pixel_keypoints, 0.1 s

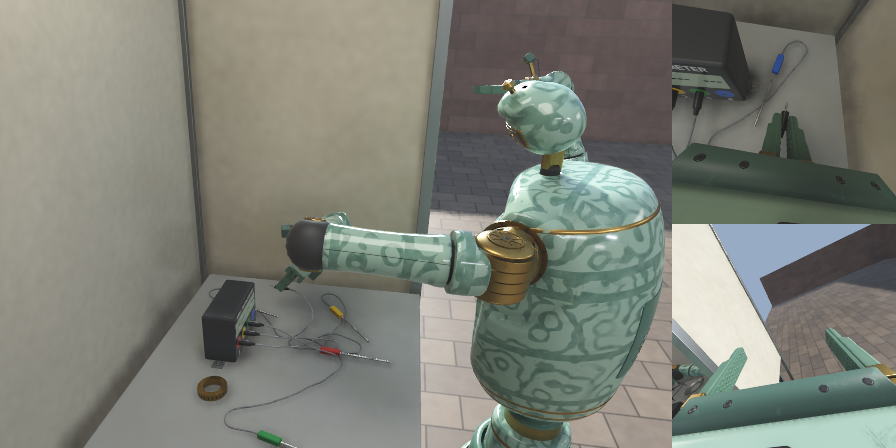R 408 -378 1492, -100 0 10, 9 -25 96, 110. L -130 147 1294, -62 62 48, 30 -38 88, 9. Base. Camera 735, 3 -91 -41

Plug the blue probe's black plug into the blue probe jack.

R686297500 L483557468454602463451608468 B500500500
